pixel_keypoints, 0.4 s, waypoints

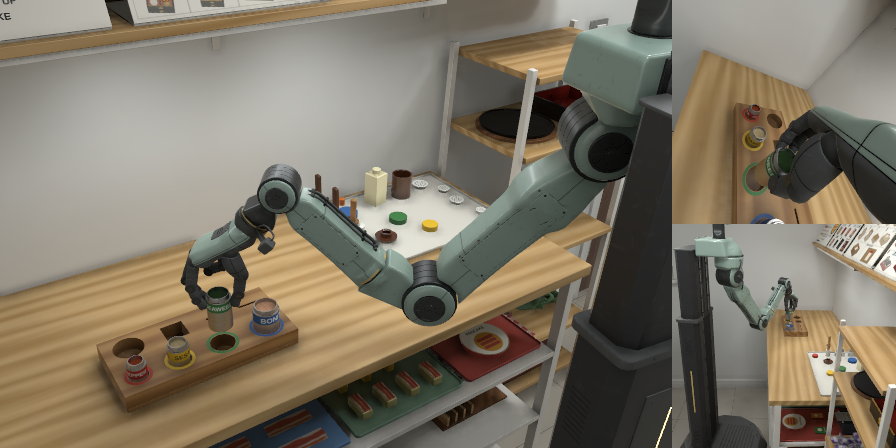R -224 141 1284, -1 86 51, -100 -4 4, 40, tips 19 25 149, 31 83 150, 8 84 149, -13 51 67. Base. Camera 928, 2 -86 -51

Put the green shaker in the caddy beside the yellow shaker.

R379549512394627511371625510t502520496i499489497m500491497r500499501 B500500500
